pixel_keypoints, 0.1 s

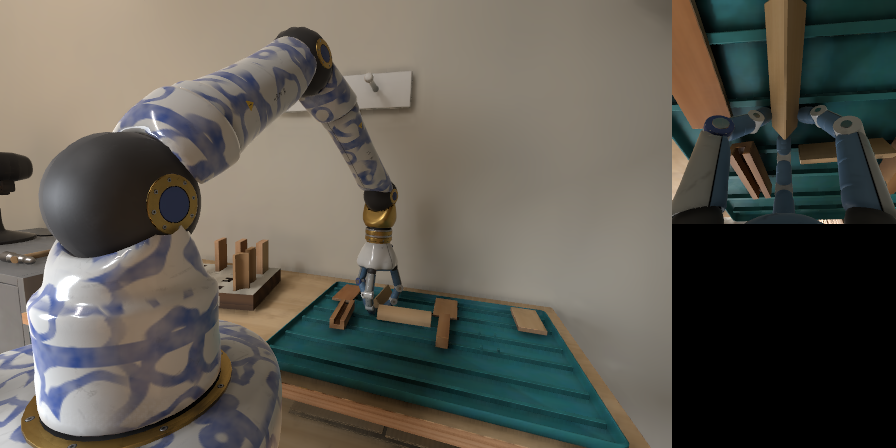R 90 185 767, -3 99 15, 59 13 -79, 32, tips 0 -24 147, 22 13 147, -20 12 145. Base. Camera 314, 3 -99 -15

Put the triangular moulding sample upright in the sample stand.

R540535498531606495545616502t500502500i497498499m500500500 B500500500
